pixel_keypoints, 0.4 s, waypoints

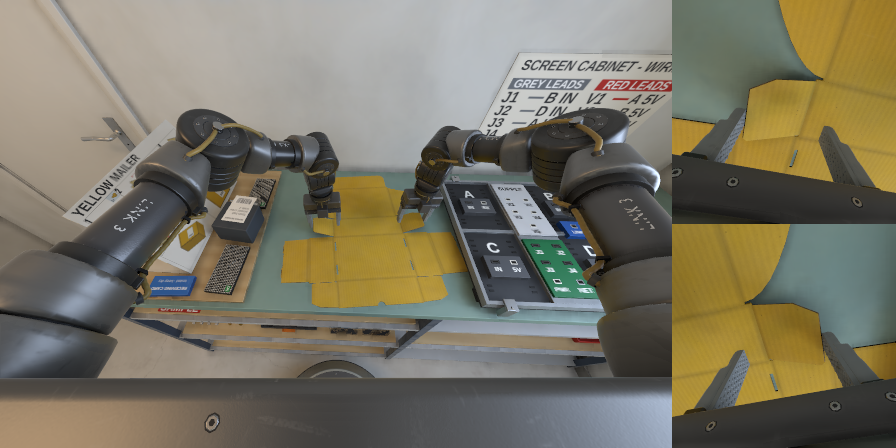R 265 -21 778, -3 62 79, 100 -4 7, 81. L -39 -5 766, 4 61 79, 100 -8 1, 81. Base. Head 0 52. Camera 648, 0 -62 -79

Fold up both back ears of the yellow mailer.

R583451498559489497584488498 L485458496501495496475497497 B500500500
